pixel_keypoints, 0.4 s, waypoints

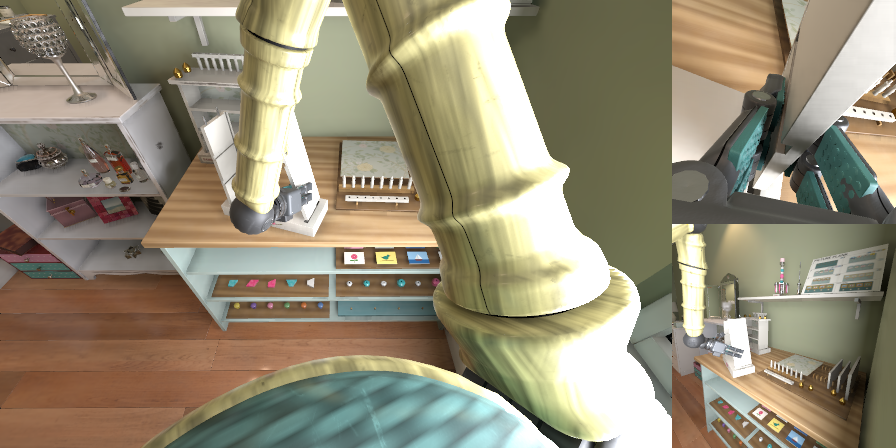R -90 -90 756, 35 -30 89, 94 11 -34, 12. Base. Camera 614, 0 -69 -73

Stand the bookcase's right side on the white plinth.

R445469509464454505470455511 B500500500
